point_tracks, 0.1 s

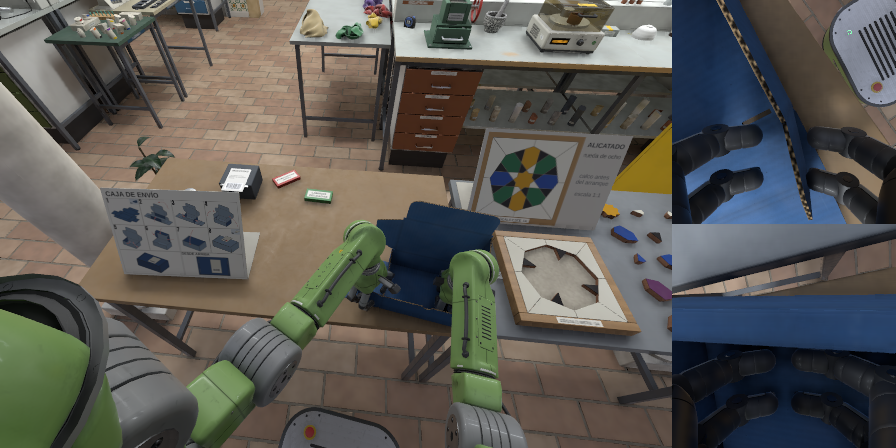R 314 210 846, 8 45 89, -26 87 -42, 11, tips 18 -13 131, 18 13 131, -18 13 131, -18 -13 130. L 102 198 818, 17 65 74, -70 61 -38, 30, tips 18 23 130, 18 -23 130, -18 -23 131, -18 25 131. Base. Camera 798, 0 -62 -79
0: (454.9, 284.4, 0.739)
1: (443.6, 290.1, 0.853)
2: (442.5, 300.3, 0.840)
3: (0.018, -0.013, 0.131)
4: (0.018, 0.013, 0.131)
5: (-0.018, 0.013, 0.131)
6: (-0.018, -0.013, 0.130)
10: (367.9, 271.1, 0.729)
11: (365.6, 299.9, 0.809)
12: (377.2, 287.2, 0.828)
13: (0.018, 0.023, 0.130)
14: (0.018, -0.023, 0.130)
15: (-0.018, -0.023, 0.131)
16: (-0.018, 0.025, 0.131)
base: (0.000, 0.000, 0.000)

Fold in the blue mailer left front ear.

0: (452.8, 287.5, 0.746)
1: (442.4, 293.0, 0.859)
2: (441.3, 303.3, 0.846)
4: (0.018, 0.014, 0.131)
5: (-0.018, 0.034, 0.141)
10: (369.4, 269.1, 0.732)
11: (366.4, 296.4, 0.815)
12: (379.2, 286.6, 0.828)
13: (0.018, 0.023, 0.129)
14: (0.018, -0.019, 0.128)
15: (-0.018, -0.018, 0.129)
16: (-0.018, 0.019, 0.129)
